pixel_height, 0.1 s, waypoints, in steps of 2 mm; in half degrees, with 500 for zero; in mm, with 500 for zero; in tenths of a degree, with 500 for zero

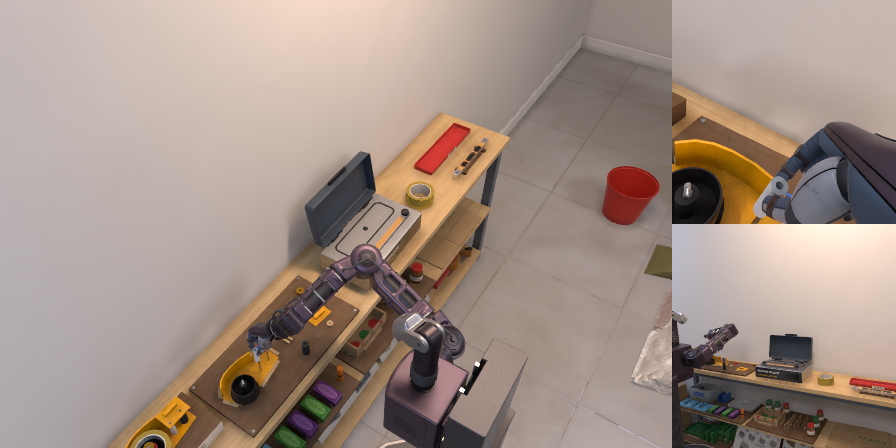R -278 1480 937, -20 95 -23, -76 0 65, 3, tips 14 29 104, 14 51 105, 5 38 53, -8 35 47, -18 35 43. Base. Camera 2390, -2 72 70, 100 3 0

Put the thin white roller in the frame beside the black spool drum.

R256350452503500499497t503516494i501486494m500500500r500499501l500500500 B500501500
